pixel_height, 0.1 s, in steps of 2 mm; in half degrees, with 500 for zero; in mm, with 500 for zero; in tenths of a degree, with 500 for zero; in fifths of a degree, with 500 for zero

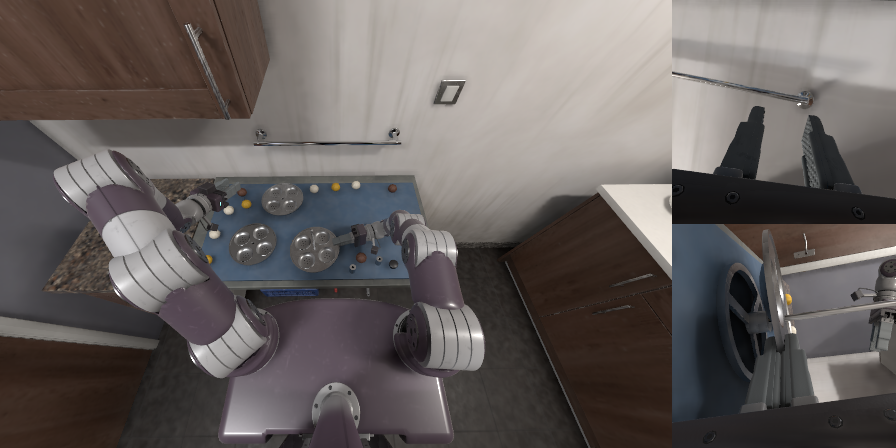R -1 791 417, -96 7 -27, -6 -100 -3, 5. L -361 580 528, 33 34 88, -94 2 35, 36. Base. Head 0 57. Camera 1728, 0 84 54, 100 0 0

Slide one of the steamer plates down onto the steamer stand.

R335242466500500500496 L230184574500500500500 B500500500 E501500
